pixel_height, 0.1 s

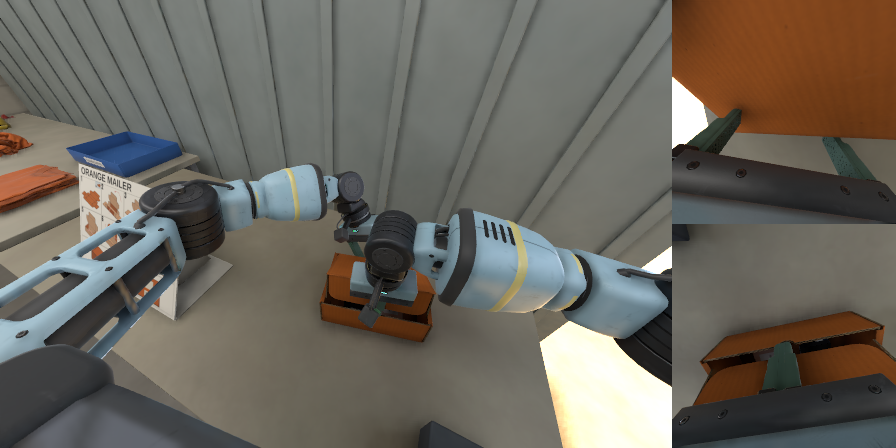R 85 439 245, 1 100 4, -98 0 21, 0. L 108 444 383, 43 85 -30, -63 53 57, 107. Base. Camera 534, 0 64 77, 100 0 0

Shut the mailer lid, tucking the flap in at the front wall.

R376309096502500499500 L376263076501501503499 B500500500
